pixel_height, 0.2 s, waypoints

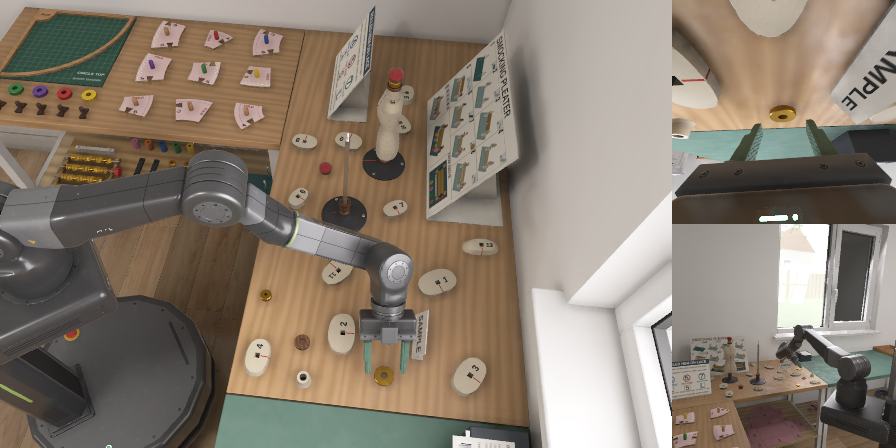R 115 1059 333, 0 77 -64, 100 0 0, 62. Base. Camera 1096, 1 84 54, 100 -1 0

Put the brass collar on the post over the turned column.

R384369024
